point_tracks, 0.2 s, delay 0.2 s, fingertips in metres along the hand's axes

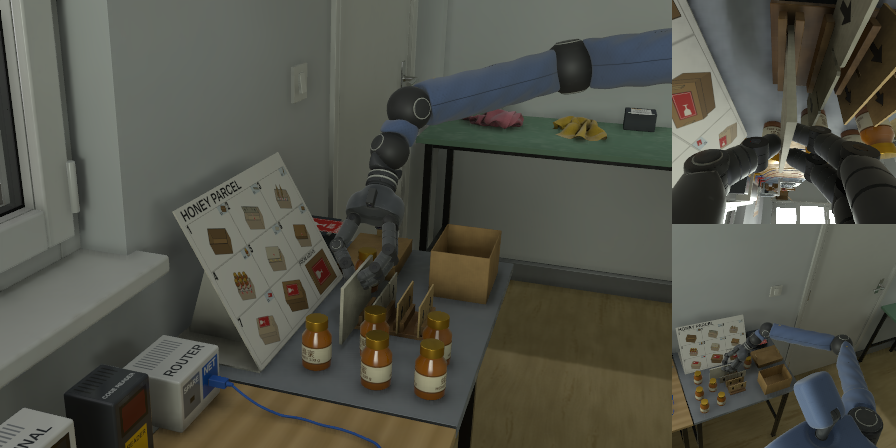R 42 91 1396, -24 89 -39, 94 12 -31, 5, tips 0 -14 176, 15 13 178, -15 13 178. Base. Camera 661, 2 -94 -33
0: (372.7, 214.6, 1.443)
1: (351.6, 271.8, 1.400)
2: (364.4, 273.7, 1.393)
3 thumb: (0.000, -0.014, 0.176)
4 index: (0.015, 0.013, 0.178)
5 middle: (-0.015, 0.013, 0.178)
base: (0.000, 0.000, 0.000)

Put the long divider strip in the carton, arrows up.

0: (372.6, 214.5, 1.443)
1: (348.1, 271.1, 1.402)
2: (367.9, 274.1, 1.391)
3 thumb: (0.000, -0.021, 0.176)
4 index: (0.015, 0.020, 0.178)
5 middle: (-0.015, 0.020, 0.178)
